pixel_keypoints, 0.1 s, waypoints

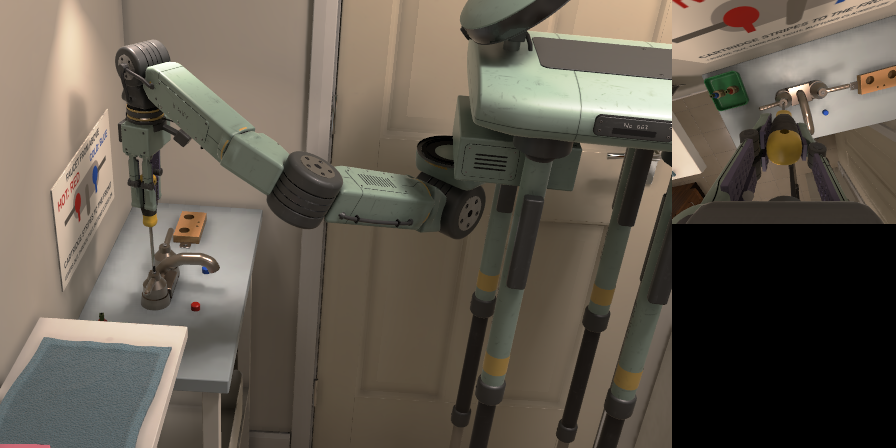R -337 -54 1518, -6 87 49, 29 -45 84, 31. Camera 954, 6 -87 -49

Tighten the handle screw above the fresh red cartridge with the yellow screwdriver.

R310358497312457500315441495
